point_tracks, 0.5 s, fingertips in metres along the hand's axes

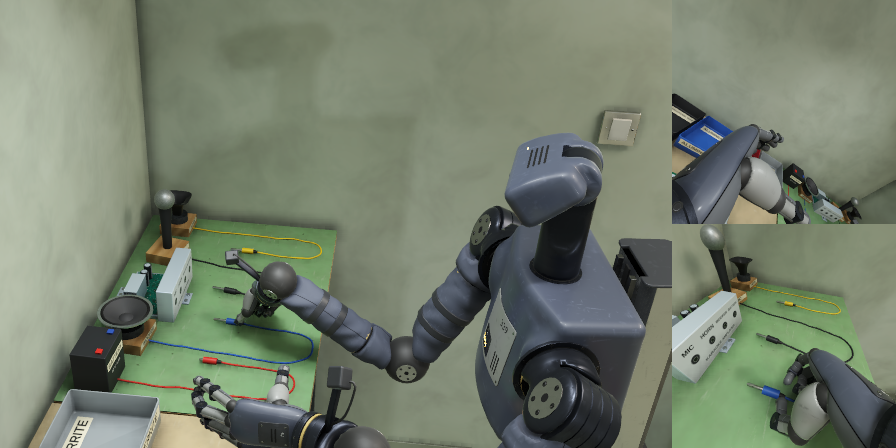R -206 203 1783, -52 73 43, 20 -39 90, 10, tips 18 29 107, 18 64 108, 6 43 74, -10 40 67, -21 39 59. L -129 213 1135, -31 -35 88, 95 -12 29, 96, tips 15 12 123, 21 -106 124, 4 -106 125, -13 -107 122, -28 -104 102. Base. Camera 1128, 5 -85 -52
0: (266.9, 277.8, 1.731)
1: (237.8, 320.4, 1.770)
2: (242.0, 313.6, 1.797)
3 thumb: (0.018, 0.029, 0.107)
4 index: (0.018, 0.064, 0.108)
5 middle: (0.006, 0.043, 0.074)
6 ring: (-0.010, 0.040, 0.067)
7 little: (-0.021, 0.039, 0.059)
10: (261.9, 427.6, 1.029)
11: (282.3, 370.8, 1.152)
12: (199.5, 385.6, 1.118)
13 thumb: (0.015, 0.012, 0.123)
14 index: (0.021, -0.106, 0.124)
15 middle: (0.004, -0.106, 0.125)
16 ring: (-0.013, -0.107, 0.122)
17 little: (-0.028, -0.104, 0.102)
base: (0.000, 0.000, 0.000)

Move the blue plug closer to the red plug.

0: (260.3, 286.2, 1.744)
1: (231.5, 328.5, 1.782)
2: (235.6, 321.7, 1.809)
5 middle: (0.006, 0.044, 0.074)
10: (261.7, 427.6, 1.029)
11: (282.2, 370.9, 1.152)
12: (199.4, 385.6, 1.118)
